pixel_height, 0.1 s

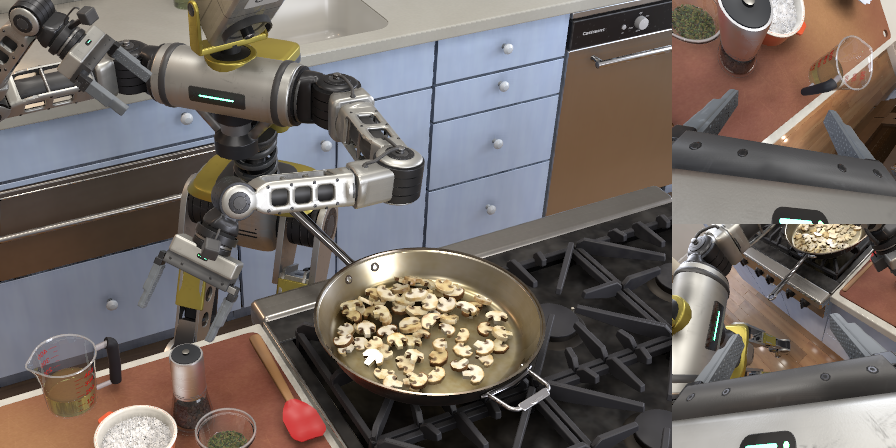R -354 831 1624, 77 63 -13, -19 4 -98, 110. L -247 1047 1265, -43 78 -45, -89 -29 34, 110. Camera 1176, 0 57 82, 100 0 0

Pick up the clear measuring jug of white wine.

R131089345 L156320119488507492500
